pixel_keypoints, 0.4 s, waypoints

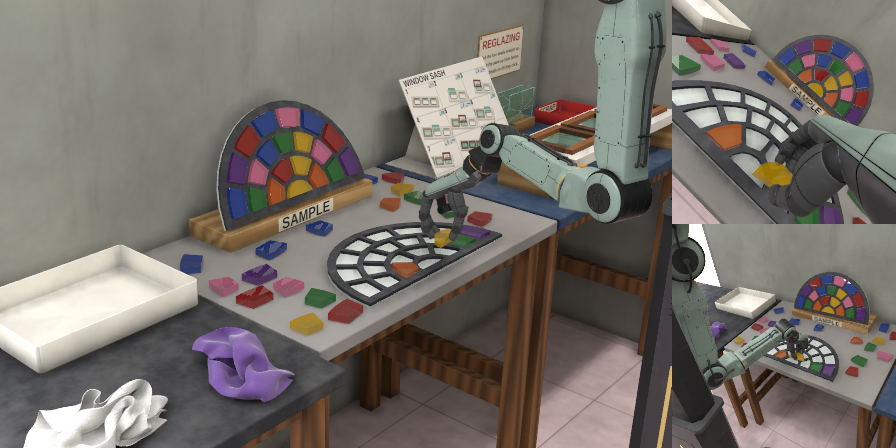R 246 18 2169, 3 93 37, -83 -18 52, 29, tips 20 31 148, 31 79 150, 8 79 150, -13 51 68. Base. Camera 927, 1 -92 -39

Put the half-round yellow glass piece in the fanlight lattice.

R592453493599530493587525491t501514497i498494499m500492497r500499500 B500500500
